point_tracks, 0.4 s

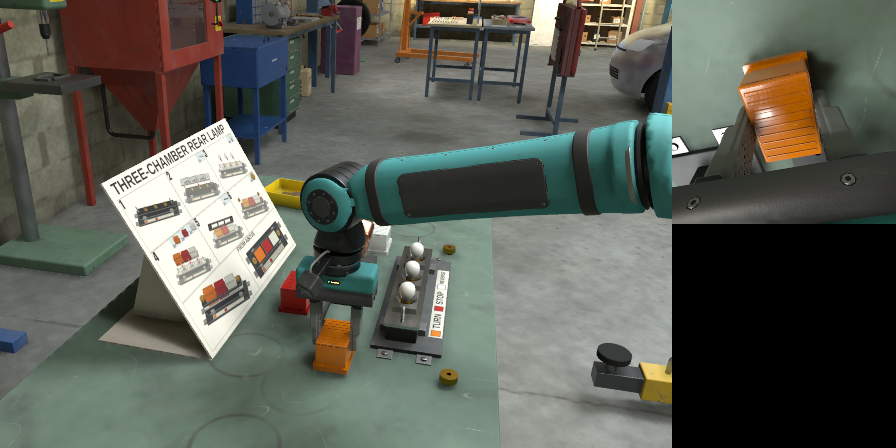R 0 170 897, -2 92 39, -97 -11 20, 45. Camera 546, 3 -92 -39
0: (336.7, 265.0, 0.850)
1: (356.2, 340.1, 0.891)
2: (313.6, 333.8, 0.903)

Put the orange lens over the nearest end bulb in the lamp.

0: (363.7, 213.4, 0.857)
1: (378.5, 289.9, 0.898)
2: (342.4, 285.2, 0.909)
